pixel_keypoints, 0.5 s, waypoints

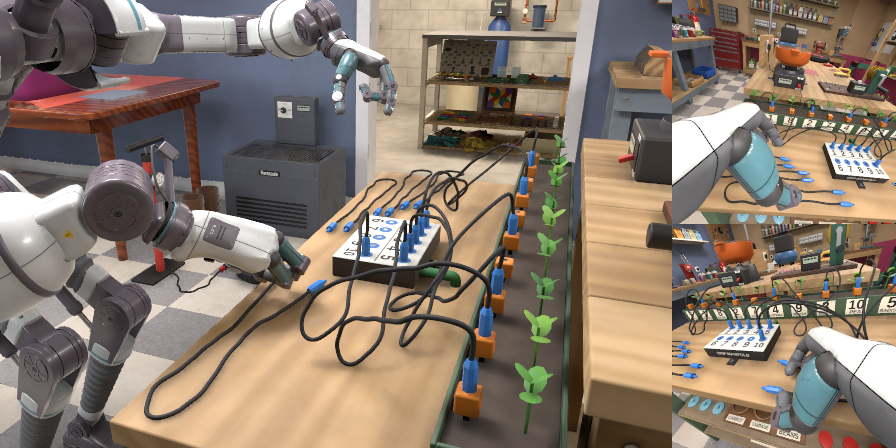R -94 74 866, 25 49 84, 93 12 -35, 17, tips 24 31 133, 26 82 135, 8 54 92. L 59 -240 1203, -6 95 -32, -100 -3 9, 50, tips 21 -9 153, 21 -106 154, 8 -54 93. Base. Camera 409, 0 -93 -37

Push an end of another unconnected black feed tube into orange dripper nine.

R412518523432571520451576522t500501500i499502500m500500501 L530250500513324500544324500t501499499i500500500m500500500 B500500500
